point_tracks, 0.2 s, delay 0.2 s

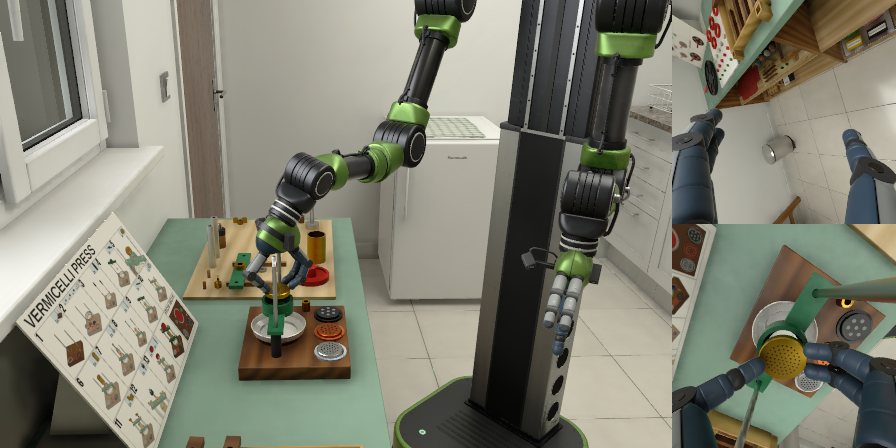R -115 130 1165, -4 93 36, 79 -19 59, 36, tips 0 -27 129, 12 27 131, -12 27 131. L 359 179 954, -34 88 -33, 33 44 84, 126, tips 0 75 145, 12 -74 147, -12 -74 147. Base. Camera 683, 1 -93 -37
0: (277.1, 232.7, 1.121)
1: (264.7, 292.6, 1.148)
2: (288.7, 285.2, 1.181)
3: (0.000, -0.027, 0.129)
4: (0.012, 0.027, 0.131)
5: (-0.012, 0.027, 0.131)
10: (572.7, 266.7, 0.993)
11: (557.4, 345.7, 1.015)
12: (556.4, 320.3, 0.892)
13: (0.000, 0.075, 0.145)
14: (0.012, -0.074, 0.147)
15: (-0.012, -0.074, 0.147)
base: (0.000, 0.000, 0.000)

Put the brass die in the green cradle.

0: (276.6, 240.2, 1.126)
1: (267.5, 298.7, 1.157)
2: (285.1, 293.1, 1.181)
3: (0.000, -0.013, 0.122)
4: (0.012, 0.015, 0.126)
5: (-0.012, 0.015, 0.126)
10: (572.6, 266.7, 0.993)
11: (557.4, 345.7, 1.015)
12: (556.3, 320.2, 0.893)
